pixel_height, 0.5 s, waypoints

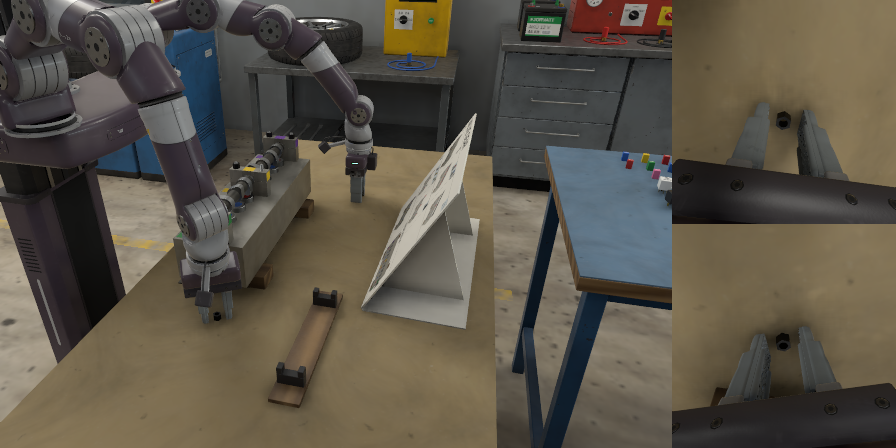R -219 610 757, -6 98 19, -96 0 -29, 30. L 56 612 1241, 0 100 0, 22 0 97, 30. Base. Camera 627, 0 49 87, 100 0 0

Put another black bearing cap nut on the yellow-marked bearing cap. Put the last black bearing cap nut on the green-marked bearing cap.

R216311018500499501470 L357194015500499501470
